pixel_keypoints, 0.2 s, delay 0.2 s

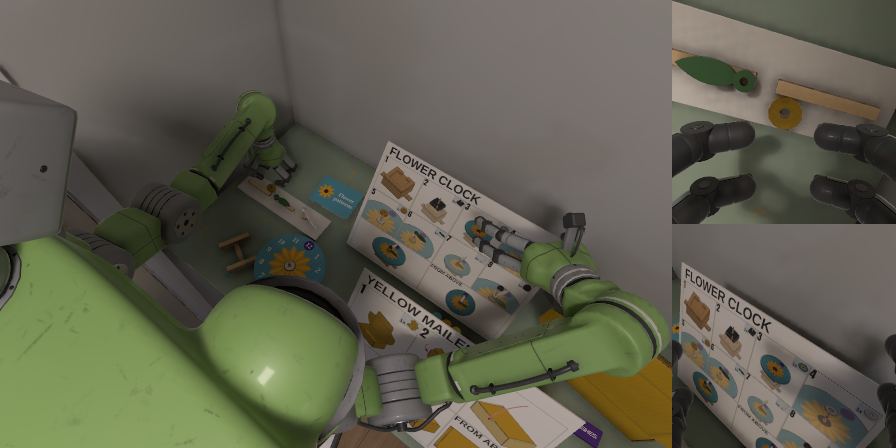R 313 11 705, -2 -45 89, 100 -4 0, 126, tips 18 -74 147, 18 74 147, -18 74 147, -18 -74 147. L -172 -128 1158, 2 48 87, -92 -33 20, 33, tips 18 24 131, 18 -25 131, -18 -25 131, -18 25 131. Base. Camera 991, -2 -48 -88

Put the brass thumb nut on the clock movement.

R721567500i500500500m500500500 L431398526428433524448443524t500500500i500500500m500500500r500500500 B500500500
